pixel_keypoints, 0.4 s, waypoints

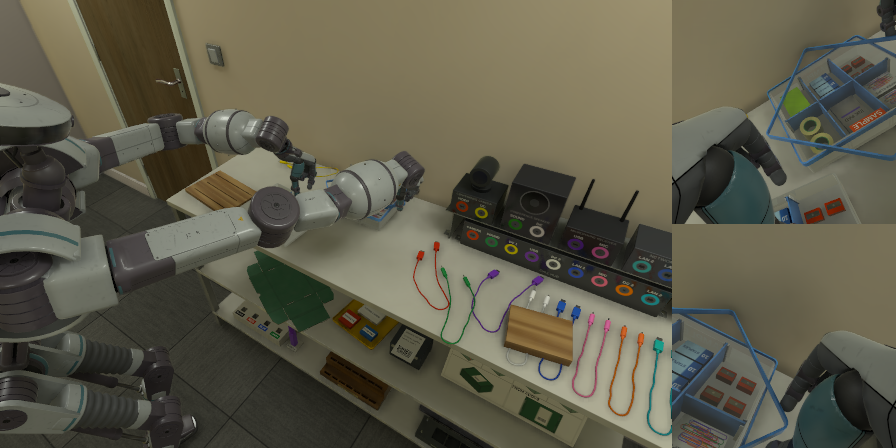R 238 -77 1419, -6 70 71, 57 -56 60, 20, tips 21 30 153, 23 87 154, 9 54 93. L -112 -125 1419, -1 85 52, -56 43 -71, 29, tips 21 -23 154, 22 -91 155, 9 -54 93. Base. Camera 943, -5 -76 -65

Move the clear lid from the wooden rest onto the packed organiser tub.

R573425500563471498570460502t500500500i500500500m500500499 L476383535478432540483425533t500496500i500504500m499500500 B500500500
